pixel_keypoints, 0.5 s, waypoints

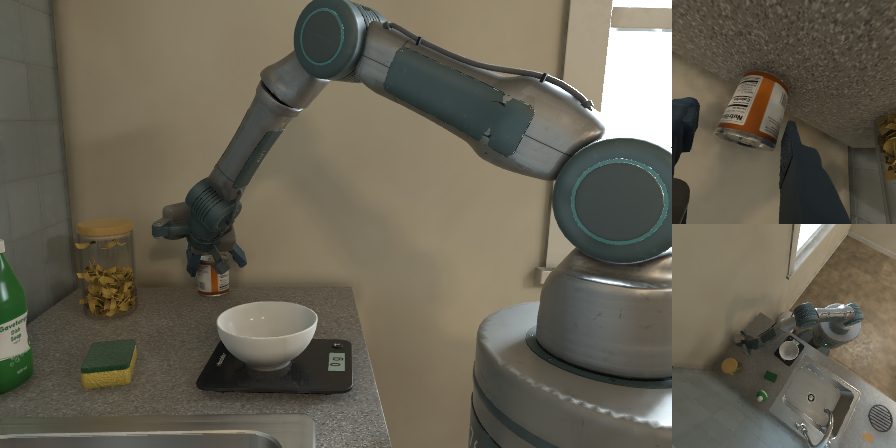R -303 94 1119, -35 52 78, -89 8 -45, 90. Camera 376, 1 -98 -19

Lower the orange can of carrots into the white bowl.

R369525508383562505338570510
